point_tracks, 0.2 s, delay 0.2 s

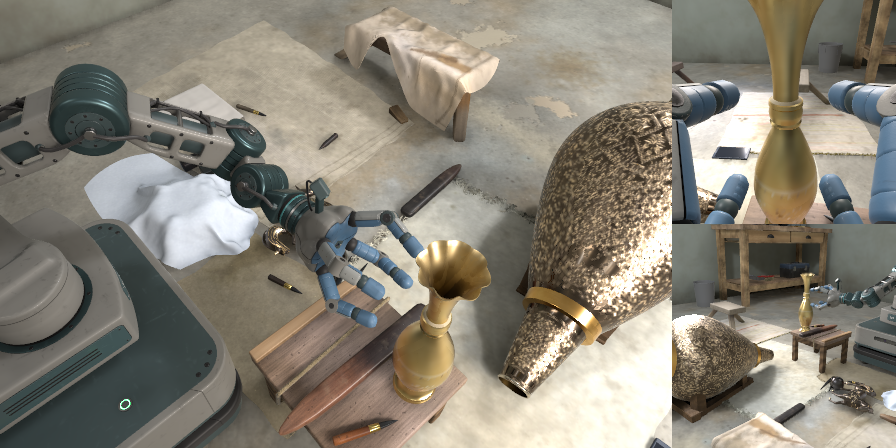R 74 83 676, 75 55 -36, -50 83 24, 100, tips 0 -59 157, 59 0 157, 0 59 157, -59 0 157. Camera 1008, 0 -64 -77
0: (324.5, 234.4, 0.720)
1: (411.1, 247.6, 0.662)
2: (366.0, 316.3, 0.690)
3: (0.000, -0.059, 0.157)
4: (0.059, 0.000, 0.157)
5: (0.000, 0.059, 0.157)
6: (-0.059, 0.000, 0.157)

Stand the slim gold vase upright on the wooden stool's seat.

0: (319.9, 230.3, 0.724)
1: (405.7, 243.2, 0.665)
2: (360.5, 312.0, 0.694)
3: (0.000, -0.060, 0.157)
4: (0.060, 0.000, 0.157)
5: (0.000, 0.060, 0.157)
6: (-0.060, 0.000, 0.157)
